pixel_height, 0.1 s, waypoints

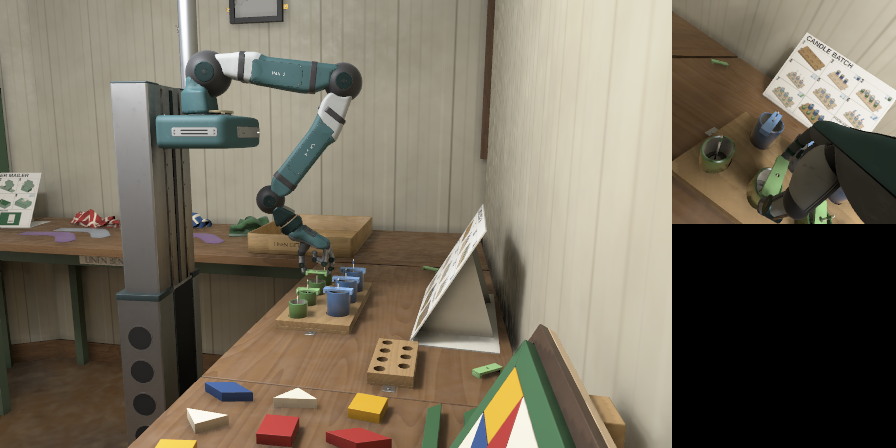R -51 368 1373, 4 98 18, 98 0 -22, 38, tips 15 9 124, 15 79 126, 6 44 63. Base. Camera 456, 0 17 99, 100 0 0

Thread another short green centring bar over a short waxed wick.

R317278064500500500485t501510500i501490499m500500500 B499500500
